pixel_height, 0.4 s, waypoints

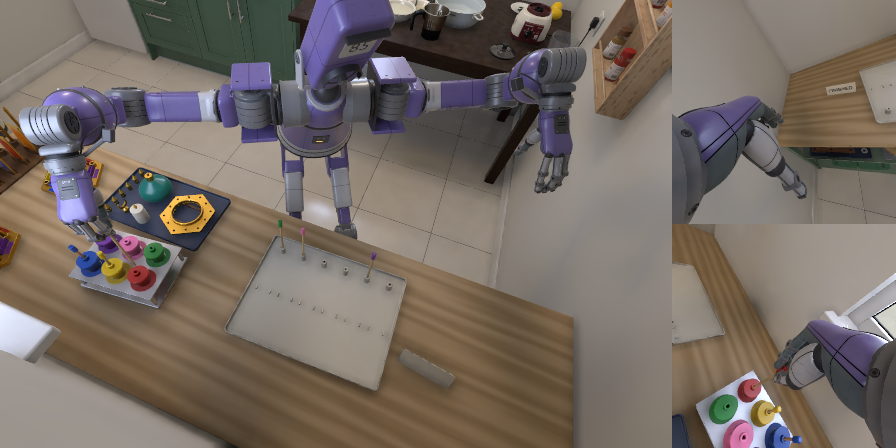R -455 656 416, 0 100 0, 25 0 -97, 5, tips 16 36 125, 24 55 126, 7 57 125, -10 41 62. L 486 591 573, 0 100 0, -15 0 99, 96, tips 15 12 123, 21 -106 124, 4 -106 125, -13 -107 122. Base. Camera 944, 4 83 56, 100 -5 0

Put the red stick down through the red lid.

R104234281500501501495t500503498i500499500m500499500r500499501 L528168354500500500500 B500500500
